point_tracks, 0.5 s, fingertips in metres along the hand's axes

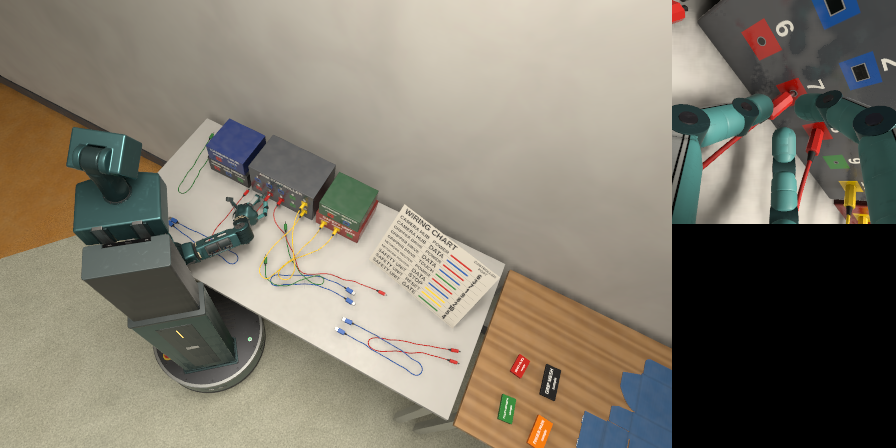R -309 -97 1824, 41 -56 72, 88 3 -47, 19, tips 0 -18 152, 15 9 152, -16 9 153. Base. Camera 2449, 8 -46 -88
0: (244.2, 215.5, 1.737)
1: (256.6, 199.7, 1.833)
2: (264.2, 199.8, 1.814)
3 thumb: (0.000, -0.018, 0.152)
4 index: (0.015, 0.009, 0.152)
5 middle: (-0.016, 0.009, 0.153)
base: (0.000, 0.000, 0.000)

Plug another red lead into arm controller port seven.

0: (245.7, 216.5, 1.759)
1: (257.8, 200.6, 1.854)
2: (265.5, 200.7, 1.835)
4 index: (0.016, 0.009, 0.153)
5 middle: (-0.016, 0.010, 0.153)
